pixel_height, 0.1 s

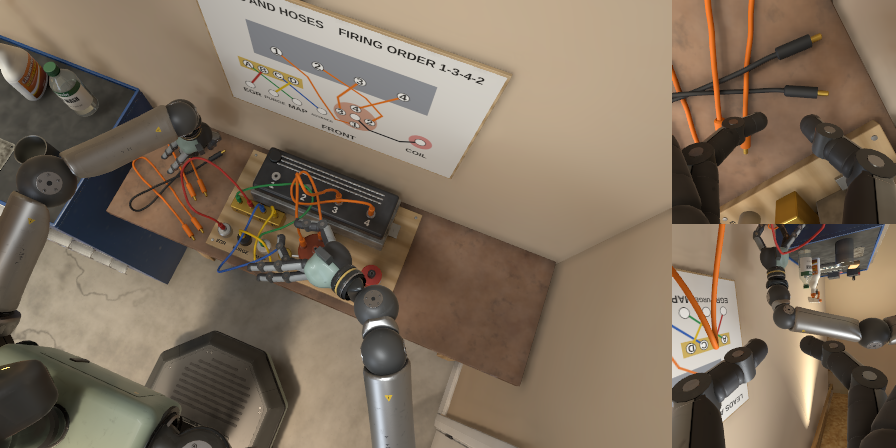R -89 906 260, -67 34 66, -71 0 -71, 26, tips 0 -23 145, 23 103 129, 0 21 147, -23 103 129. L -374 1212 589, -7 99 12, 89 1 46, 27, tips 0 23 145, 23 -100 132, 0 -22 146, -23 -102 130. Base. Camera 1309, 0 96 29, 100 0 0

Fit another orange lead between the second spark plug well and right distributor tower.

R290232403500500500499t500500500i500501500m500500499r500500500 L198166082500501502499t500500500i500496497m500499500r500500500 B500500500
